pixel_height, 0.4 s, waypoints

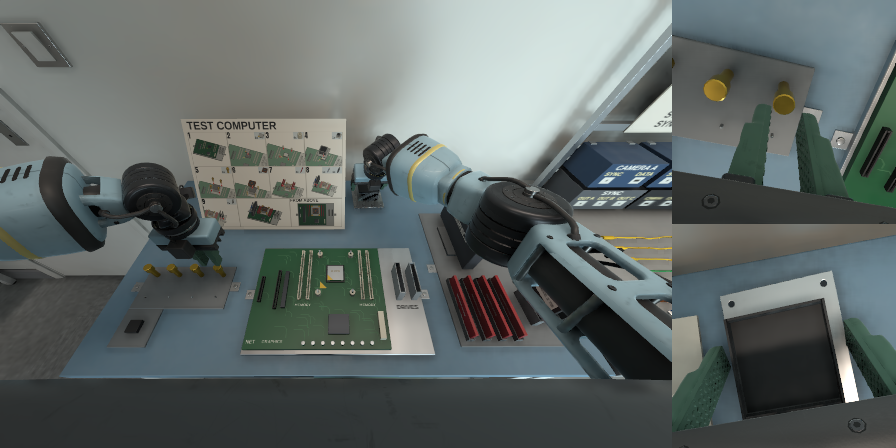R 104 487 570, -3 88 47, 100 0 6, 86. L -288 447 266, 1 100 0, 100 -1 0, 21. Base. Head 0 50. Camera 525, 0 77 64, 100 0 0

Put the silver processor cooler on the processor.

R367185038499500500470 L210259078499499501499 B500500500 E500500
